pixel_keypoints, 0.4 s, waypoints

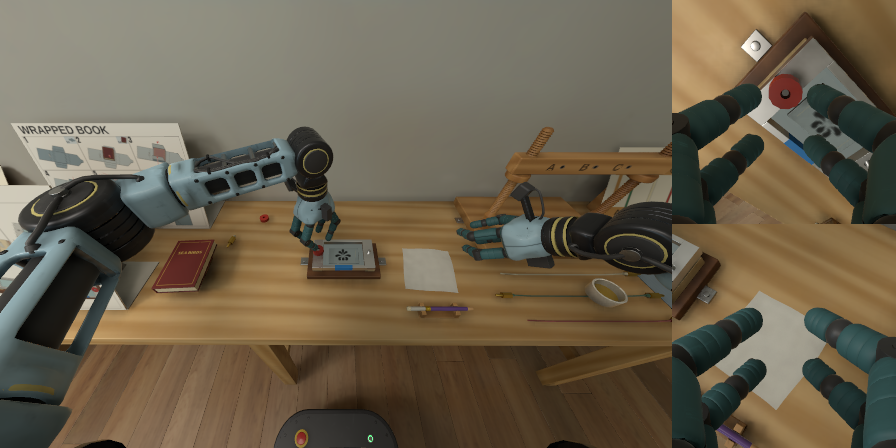R 288 26 471, -35 5 94, 87 -36 34, 24, tips 19 -20 131, 19 20 131, -19 20 131, -19 -20 131. L -47 31 542, 0 69 72, 72 -50 48, 26, tips 18 21 131, 19 -21 131, -19 -21 131, -19 21 131. Base. Head 0 46. Camera 1338, 0 -69 -72

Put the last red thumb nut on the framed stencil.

R703517500t500500500i500500500m500500500r500499500 L461454477470498501457525467t500508500i500492500m500492500r500508500 B500500500 E500500
